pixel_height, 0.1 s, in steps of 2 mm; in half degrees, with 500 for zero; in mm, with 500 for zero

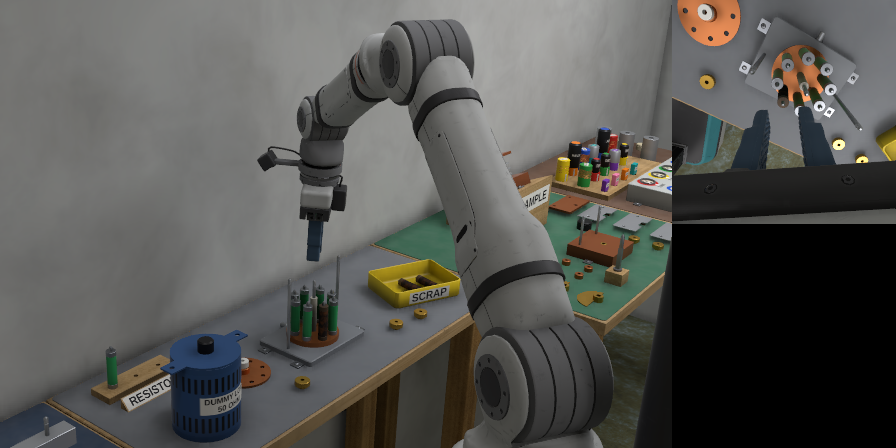R -12 620 1443, -4 100 1, 8 -1 100, 25. Camera 1603, 1 37 93, 100 -4 0

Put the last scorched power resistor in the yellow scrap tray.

R320251491500458497500
